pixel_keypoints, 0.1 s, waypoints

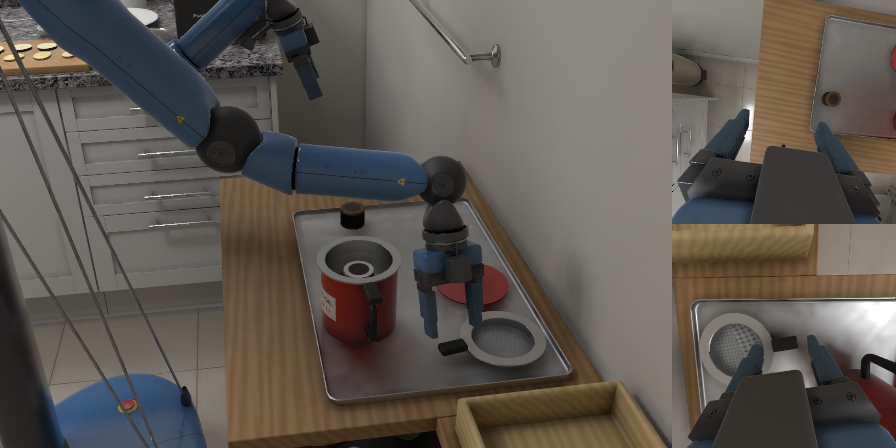R 181 154 1161, 11 97 21, -95 17 -27, 64. L -48 -289 1550, 35 79 51, 9 51 -85, 94. Base. Camera 802, -1 -86 -52

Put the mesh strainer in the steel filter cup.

R609539500641642500592659499 L455209499478304500474275500 B499500500
